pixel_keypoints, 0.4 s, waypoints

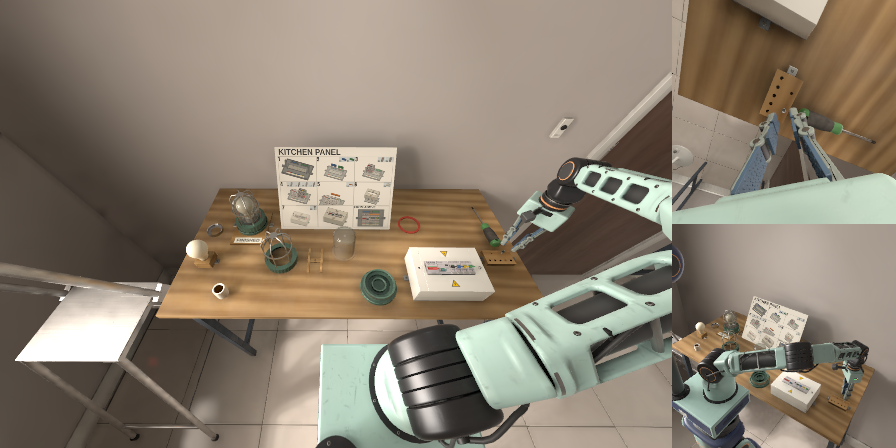R 583 62 741, 1 64 76, -64 -59 50, 22. Base. Head 0 50. Camera 687, 0 -64 -77

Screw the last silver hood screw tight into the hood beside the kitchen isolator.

R690502541672539540663531533 B500500500
